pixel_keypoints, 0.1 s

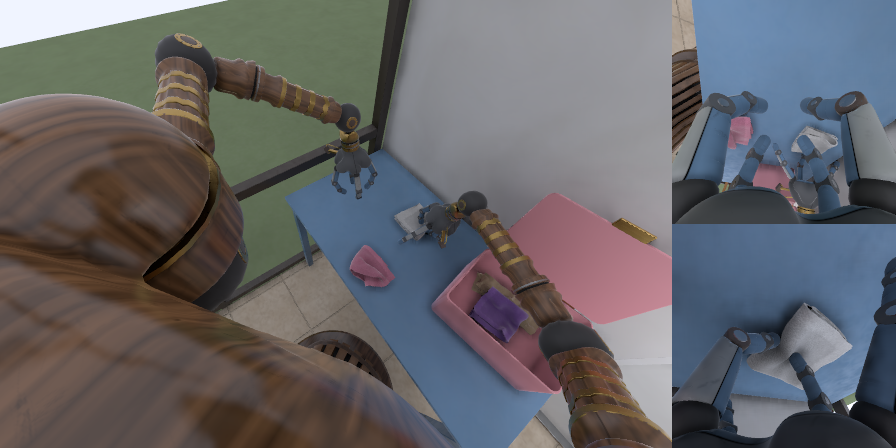R 380 12 1018, -16 27 95, -49 -86 16, 28, tips 0 -22 178, 146 0 158, 0 26 179, -146 0 157. L 76 -143 945, 15 64 76, -17 -74 66, 70, tips 0 45 179, 44 0 179, 0 -44 179, -44 0 179. Base. Head 35 58. Camera 1687, 0 -53 -85

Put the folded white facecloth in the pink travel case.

R604492501590507504585497500t500504501i500500500m500494500r500500500 L515407501516433504521457496t500500500i500500500m500500500r500500500 B500500500 E499500
